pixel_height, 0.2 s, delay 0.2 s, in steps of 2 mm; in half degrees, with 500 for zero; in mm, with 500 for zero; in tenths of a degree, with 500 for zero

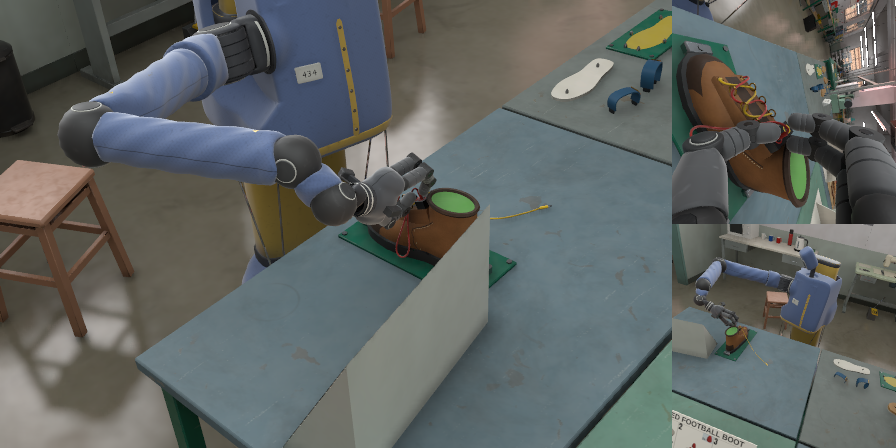R 68 958 1390, 56 44 70, 53 -84 11, 7, tips 0 -16 159, 15 14 160, -15 14 160. Base. Camera 1911, -5 59 80, 100 9 0

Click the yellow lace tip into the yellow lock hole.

R408186484500500501499t500500500i500500500m500500500
